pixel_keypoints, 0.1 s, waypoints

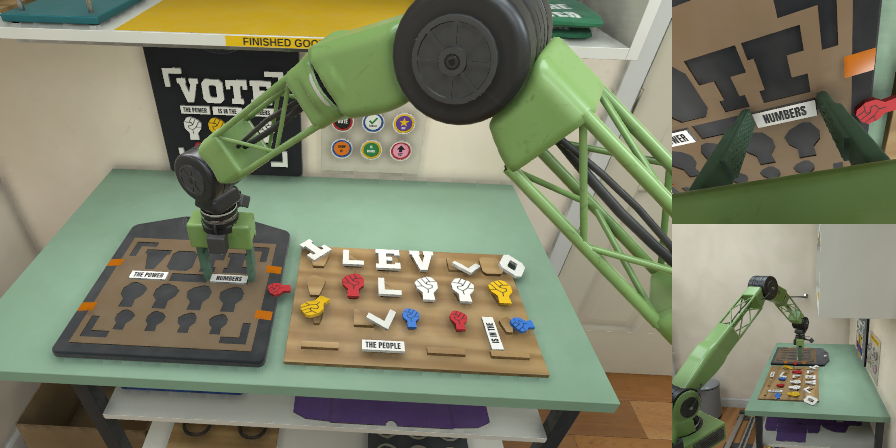R -208 100 888, -2 79 61, 100 5 -3, 75. Base. Camera 648, 2 -80 -61

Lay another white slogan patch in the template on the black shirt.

R386500496371570496416573497 B500500499
